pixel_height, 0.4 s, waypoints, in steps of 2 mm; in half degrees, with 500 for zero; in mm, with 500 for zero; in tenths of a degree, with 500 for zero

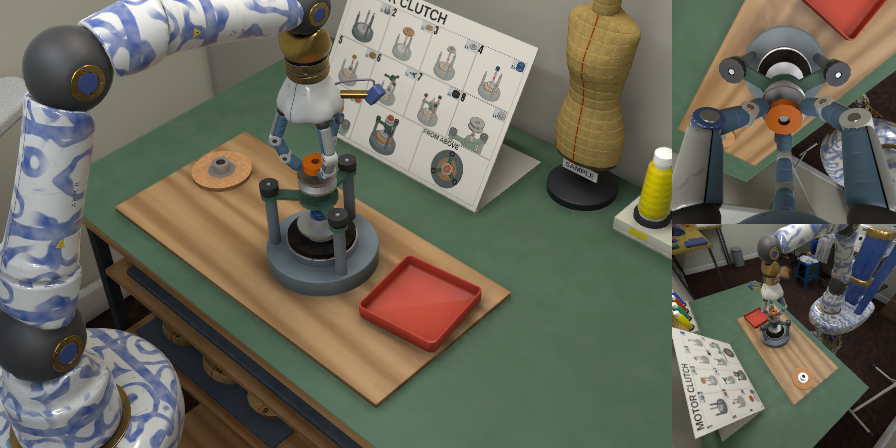R -77 873 1142, 0 100 1, -57 1 -82, 38, tips 0 -27 146, 23 14 147, -23 14 147. Base. Camera 1872, -4 66 75, 100 5 0

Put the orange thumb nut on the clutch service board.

R315160499500501500481t500510497i486492495m513493495 B500500500
